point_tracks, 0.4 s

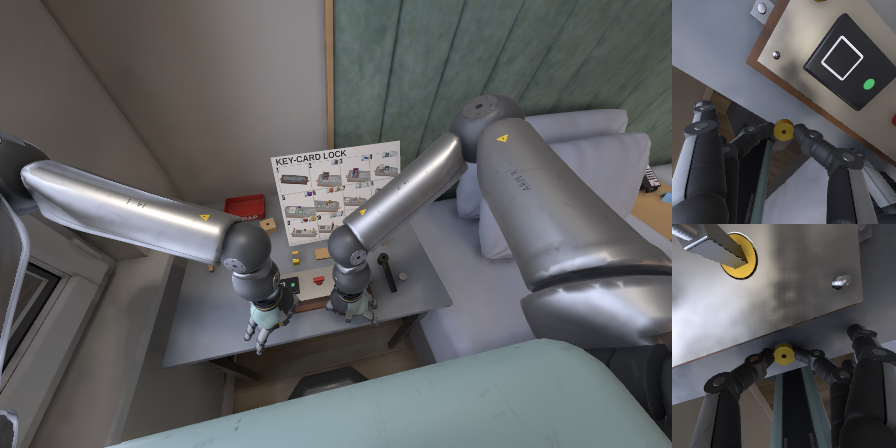R 33 247 628, 1 63 77, 100 5 -5, 18, tips 0 -19 144, 23 77 145, 0 17 145, -23 77 145. L -137 242 567, 0 64 77, 74 -52 43, 18, tips 0 19 144, 23 -84 143, 0 -17 146, -23 -77 145. Base. Camera 658, 0 -64 -77
0: (348.4, 294.5, 0.535)
1: (339.8, 310.5, 0.629)
2: (353.4, 311.5, 0.627)
3: (0.000, -0.019, 0.144)
4: (0.023, 0.077, 0.145)
5: (0.000, 0.017, 0.145)
6: (-0.023, 0.077, 0.145)
10: (270.5, 301.1, 0.475)
11: (287.2, 313.5, 0.575)
12: (274.6, 324.0, 0.559)
13: (0.000, 0.019, 0.144)
14: (0.023, -0.084, 0.143)
15: (0.000, -0.017, 0.146)
16: (-0.023, -0.077, 0.145)
base: (0.000, 0.000, 0.000)

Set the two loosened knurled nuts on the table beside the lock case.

0: (348.5, 294.5, 0.535)
1: (342.5, 310.6, 0.629)
2: (350.9, 311.2, 0.628)
3: (0.000, -0.002, 0.137)
4: (0.023, 0.078, 0.145)
5: (0.000, -0.009, 0.133)
6: (-0.023, 0.077, 0.146)
10: (274.0, 307.6, 0.504)
11: (287.5, 321.2, 0.600)
12: (279.2, 325.5, 0.593)
13: (0.000, 0.004, 0.138)
14: (0.023, -0.089, 0.140)
15: (0.000, 0.007, 0.135)
